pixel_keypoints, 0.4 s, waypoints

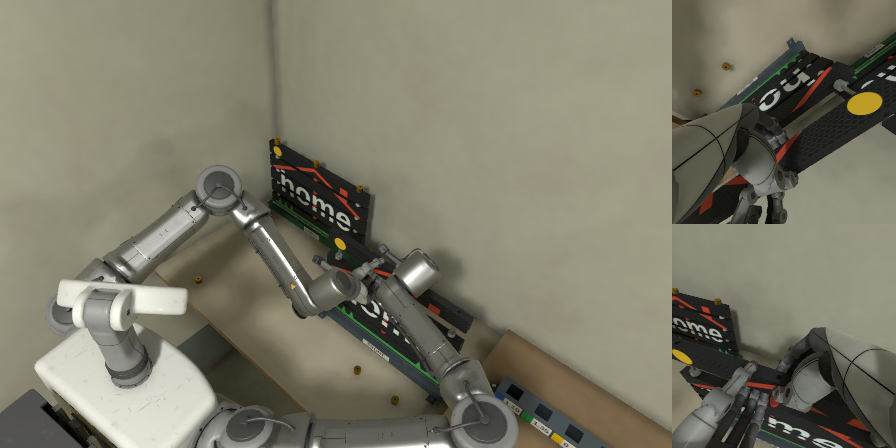R 159 129 1245, -37 44 82, 67 -48 56, 15, tips 16 35 134, 25 66 136, 6 66 135, -11 43 70. L 113 119 1275, 68 -47 56, 4 -74 -68, 41, tips 14 -22 134, 25 -78 135, 6 -79 136, -11 -79 132. Base. Camera 1270, 4 -73 -68

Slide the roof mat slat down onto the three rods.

R584546500558576503562569496t504535485i497481493m499482492r500500496 L512603499543552497540578501t500502499i500498500m500498500r500498500 B500500500
